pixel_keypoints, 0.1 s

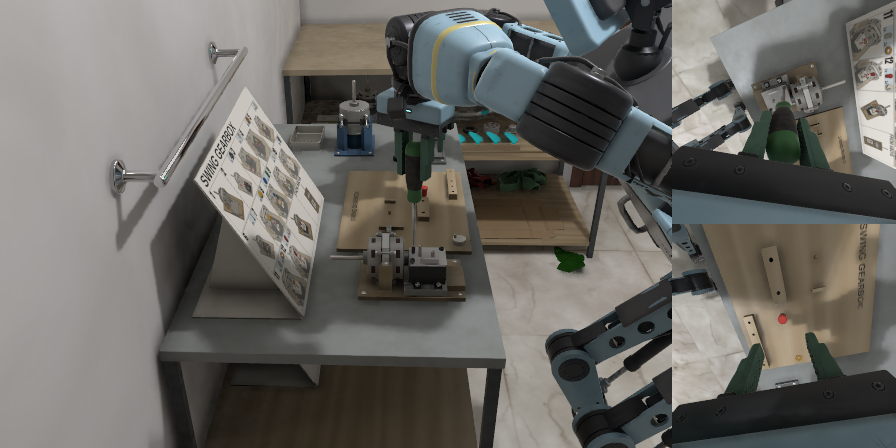R 188 -166 1435, 3 86 51, -100 -1 8, 53. L 124 -87 1080, 4 86 50, -80 -27 54, 31. Base. Camera 721, -3 -86 -51

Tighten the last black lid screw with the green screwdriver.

R590301500 L577313501570419492582421511 B500500500
